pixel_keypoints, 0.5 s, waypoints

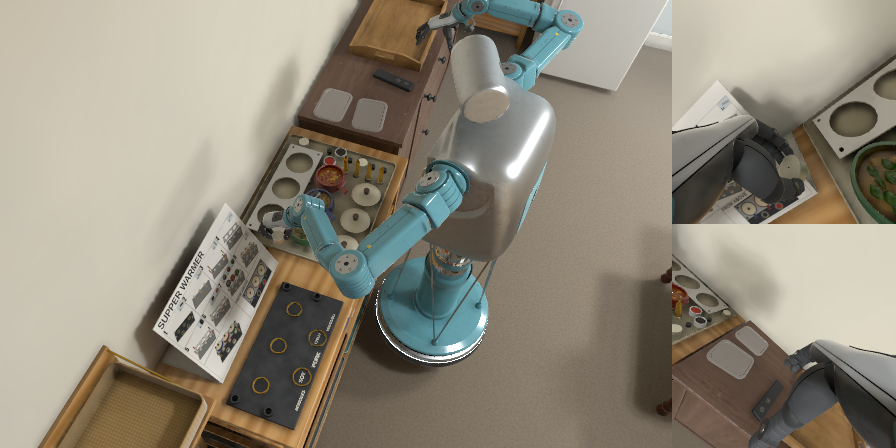R 341 -616 1938, -3 57 82, -93 -31 18, 96, tips 15 -12 123, 21 106 124, 4 106 125. L -179 34 1719, -3 56 83, 98 19 -9, 31, tips 16 -22 124, 24 -68 125, 6 -67 125. Base. Camera 1579, 3 -56 -82

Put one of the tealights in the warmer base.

R603188500613239500581227500t500500500i500500500 L437582444446609450434615443t501486497i499506498m500507497
